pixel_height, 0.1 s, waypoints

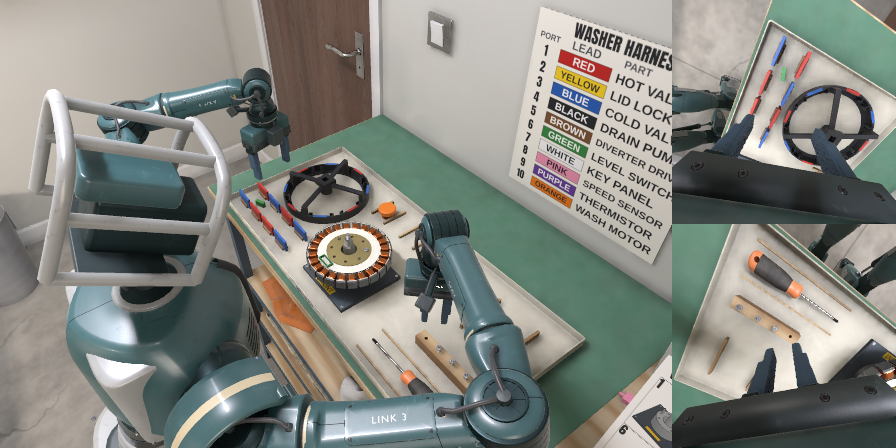R 123 759 578, -1 100 1, -98 -1 19, 24. L -208 724 1022, 0 100 -1, 68 1 74, 80. Base. Camera 878, -5 67 74, 100 7 0

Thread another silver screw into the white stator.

R439333086499476500499 L271164154 B500500500
